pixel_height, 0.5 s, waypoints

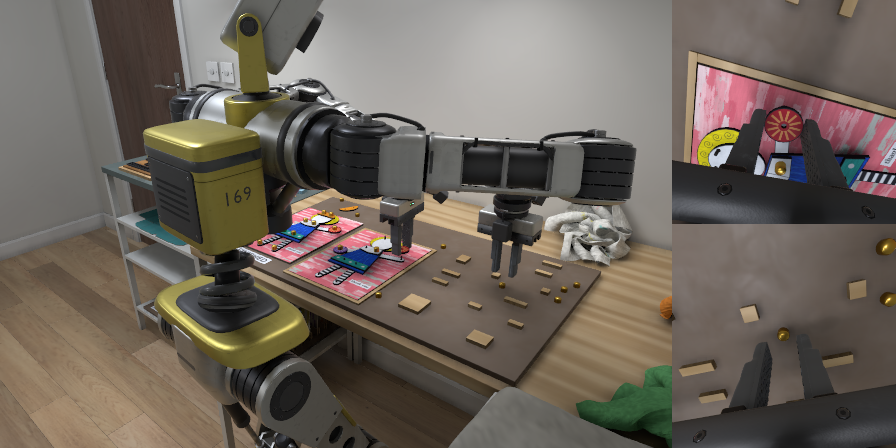R 326 498 898, 0 100 0, 75 0 -66, 25. L 132 499 1014, 1 100 0, -62 0 -78, 34. Base. Camera 555, -1 40 92, 100 3 0

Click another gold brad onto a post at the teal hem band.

R502280028500501501500 L401251042500500500496 B500500500
